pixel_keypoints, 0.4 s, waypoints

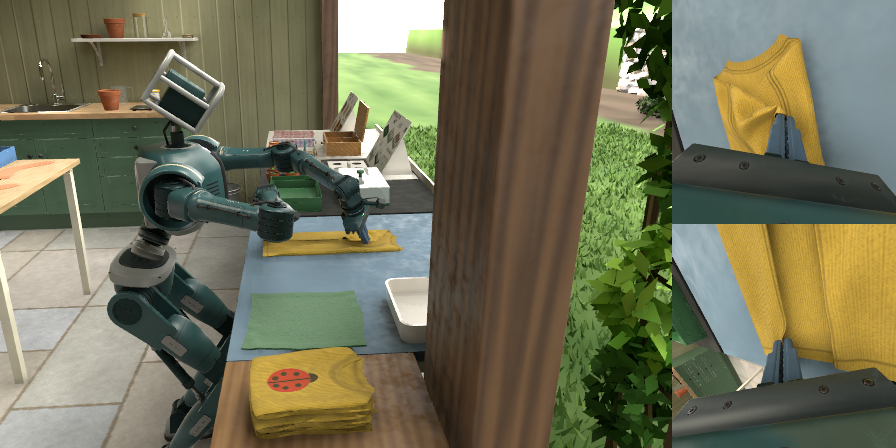R -212 42 1794, -4 59 80, 7 80 -59, 2. L 92 48 1740, 30 73 62, -34 68 -65, 2. Base. Camera 1454, -1 -94 -33

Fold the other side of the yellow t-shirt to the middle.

R432484500434516499434521502 L518480500528524501529519498 B500500500
